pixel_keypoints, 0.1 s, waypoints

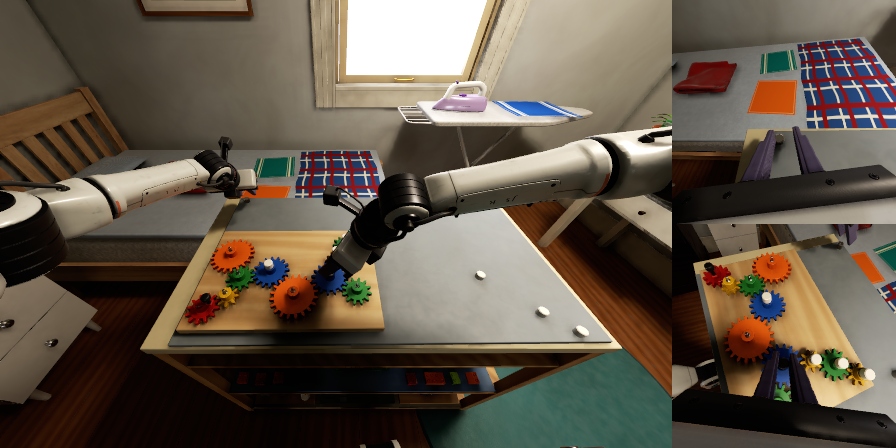R -18 96 501, -42 49 77, 49 -60 64, 18. L -297 -107 744, -10 5 99, 99 -10 11, 33. Base. Camera 490, 0 -73 -68

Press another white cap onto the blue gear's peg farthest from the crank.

R517529495486575490497551504 L397438500419449500402451500 B500500500
